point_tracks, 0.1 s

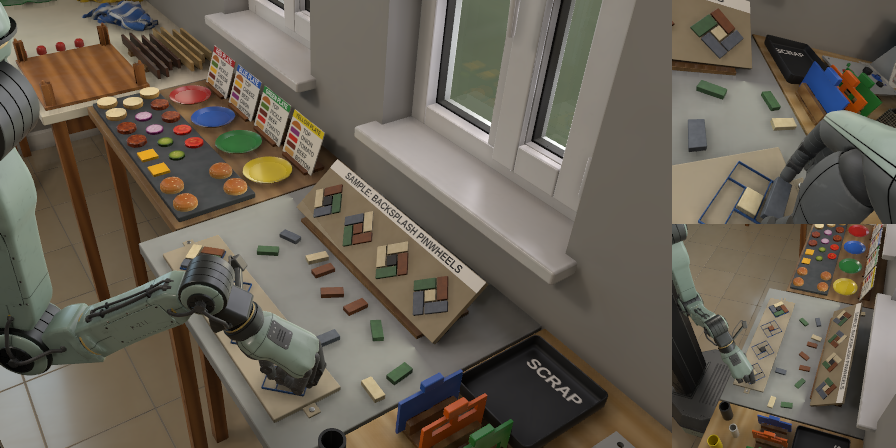R -77 259 1136, -6 69 72, 97 20 -11, 26, tips 19 25 148, 19 87 149, 8 53 80, -13 50 72. Base. Camera 930, 1 -80 -60
0: (290.6, 334.9, 1.050)
1: (276.8, 372.1, 1.139)
2: (303.0, 378.2, 1.134)
3: (0.019, 0.025, 0.148)
4: (0.019, 0.087, 0.149)
5: (0.008, 0.053, 0.080)
6: (-0.013, 0.050, 0.072)
base: (0.000, 0.000, 0.000)

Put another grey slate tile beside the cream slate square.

0: (292.7, 333.8, 1.060)
1: (281.5, 375.4, 1.143)
2: (298.9, 379.6, 1.140)
3: (0.019, 0.029, 0.148)
4: (0.020, 0.084, 0.149)
6: (-0.013, 0.049, 0.072)
